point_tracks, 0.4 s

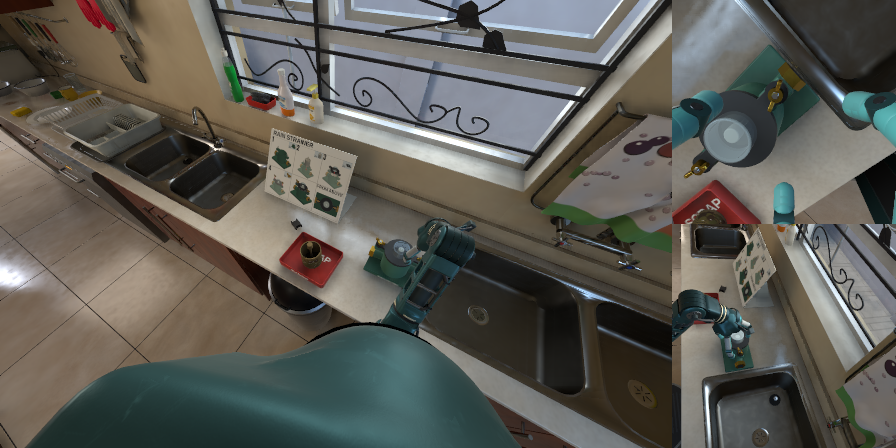R 272 92 672, 13 48 87, -21 87 -45, 99, tips 0 -59 153, 50 29 153, -50 29 152. Base. Camera 799, 0 -60 -80
0: (435.9, 236.6, 0.568)
1: (426.1, 235.8, 0.699)
2: (425.0, 272.9, 0.646)
3: (0.000, -0.059, 0.153)
4: (0.050, 0.029, 0.153)
5: (-0.050, 0.029, 0.152)
base: (0.000, 0.000, 0.000)

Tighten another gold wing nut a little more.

0: (434.5, 242.5, 0.518)
1: (423.9, 232.1, 0.648)
2: (429.3, 274.8, 0.608)
4: (0.051, 0.030, 0.153)
5: (-0.051, 0.029, 0.152)
